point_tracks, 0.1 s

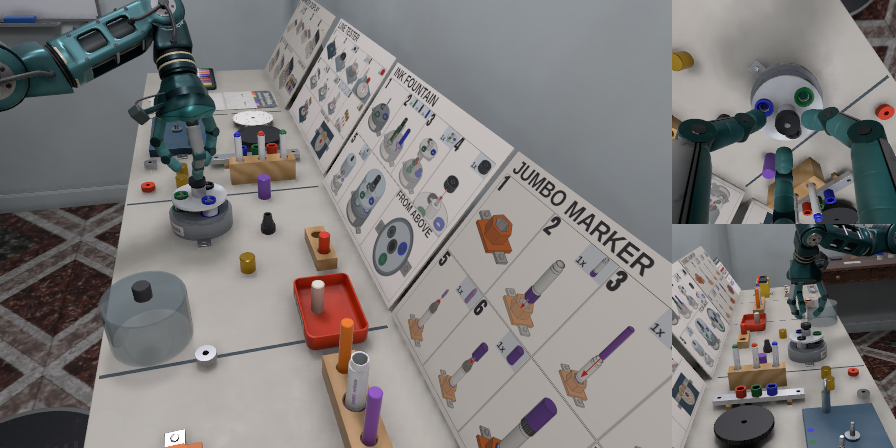R -254 -106 845, -4 83 56, -49 -50 71, 39, tips 0 -28 152, 24 14 153, -24 14 152. Camera 1361, 4 -83 -55
0: (182.4, 97.2, 0.778)
1: (196.5, 170.4, 0.824)
2: (187.3, 156.6, 0.866)
3: (0.000, -0.028, 0.152)
4: (0.024, 0.014, 0.153)
5: (-0.024, 0.014, 0.152)

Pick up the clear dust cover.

0: (174.2, 102.5, 0.740)
1: (191.0, 178.8, 0.786)
2: (178.5, 164.3, 0.827)
3: (0.000, -0.029, 0.152)
4: (0.025, 0.014, 0.153)
5: (-0.025, 0.014, 0.152)
